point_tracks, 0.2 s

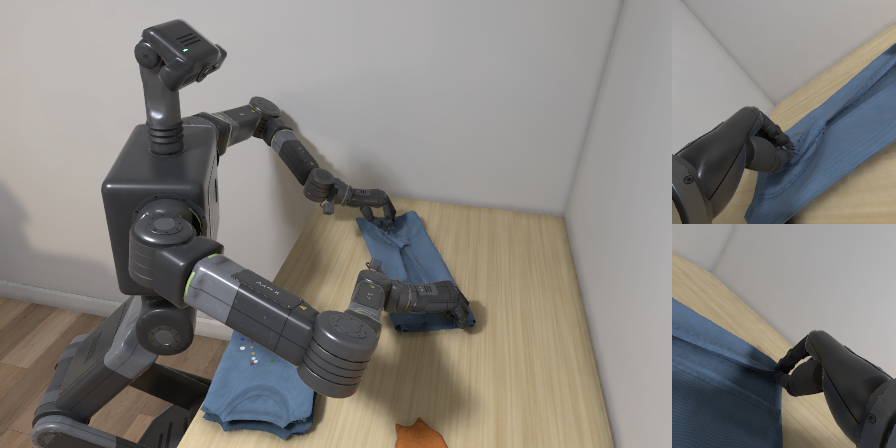R 261 199 1107, 55 66 52, 82 -53 -20, 0, tips 16 39 125, 21 52 126, 7 52 126, -13 48 122, -28 50 109. L 142 5 1387, 51 73 45, -86 42 29, 0, tips 15 -39 124, 21 -51 126, 3 -47 124, -13 -48 122, -28 -50 109. Base. Camera 791, -1 -84 -54
0: (429.5, 281.5, 1.045)
1: (450.3, 316.5, 1.109)
2: (458.3, 312.0, 1.105)
3: (0.016, 0.039, 0.125)
4: (0.021, 0.052, 0.126)
5: (0.007, 0.052, 0.126)
6: (-0.013, 0.048, 0.122)
7: (-0.028, 0.050, 0.109)
10: (366.0, 191.4, 1.333)
11: (383.8, 226.4, 1.390)
12: (390.3, 223.4, 1.384)
13: (0.015, -0.039, 0.124)
14: (0.021, -0.051, 0.126)
15: (0.003, -0.047, 0.124)
16: (-0.013, -0.048, 0.122)
17: (-0.028, -0.050, 0.109)
base: (0.000, 0.000, 0.000)

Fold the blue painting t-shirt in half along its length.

0: (429.5, 280.5, 1.043)
1: (448.2, 316.9, 1.109)
2: (460.6, 309.8, 1.103)
3: (0.015, 0.030, 0.124)
4: (0.021, 0.064, 0.126)
5: (0.005, 0.064, 0.125)
6: (-0.014, 0.068, 0.124)
7: (-0.028, 0.069, 0.110)
10: (365.9, 190.6, 1.331)
11: (382.0, 226.5, 1.390)
12: (392.1, 221.7, 1.381)
13: (0.015, -0.030, 0.124)
14: (0.021, -0.064, 0.126)
15: (0.004, -0.064, 0.125)
16: (-0.013, -0.064, 0.122)
17: (-0.028, -0.066, 0.109)
